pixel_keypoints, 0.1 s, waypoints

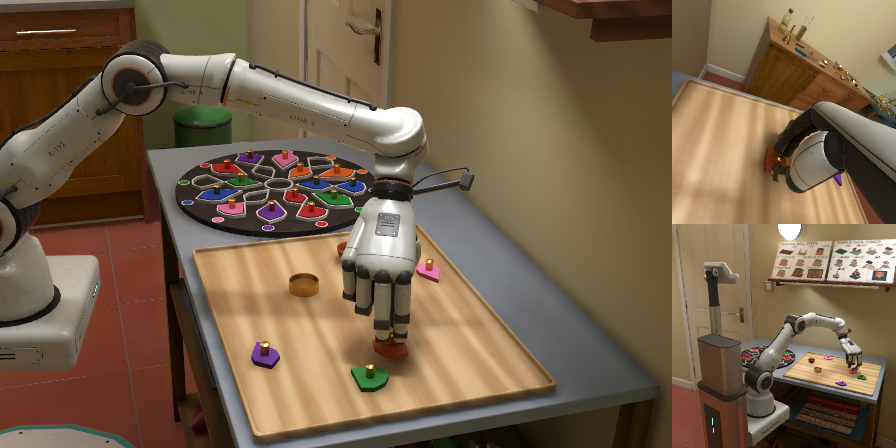R 89 157 1391, -2 90 44, -19 43 -89, 22, tips 21 44 176, 34 87 178, 9 88 178, -14 58 93, -31 56 84. Base. Camera 789, 2 -90 -43

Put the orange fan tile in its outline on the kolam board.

R560553502558644500555663503t500503500i500496500m500496500r500500500l501500499 B500500500
